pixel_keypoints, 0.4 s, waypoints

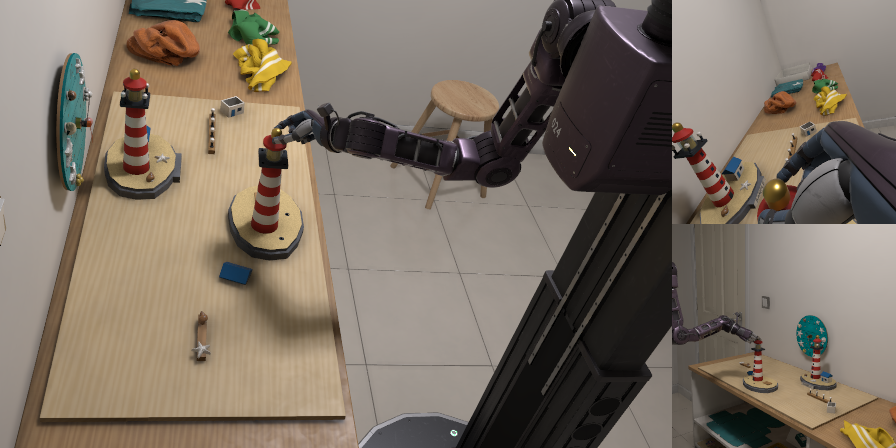R -112 -176 1355, -92 28 26, 2 -64 76, 15, tips 11 20 104, 13 59 106, 5 36 59, -8 33 53, -18 34 47. Base. Camera 1032, 17 -75 -64

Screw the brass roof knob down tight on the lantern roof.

R497323517444372500440355502t500500500i500500500m500500502r500501502l500500501 B500500500
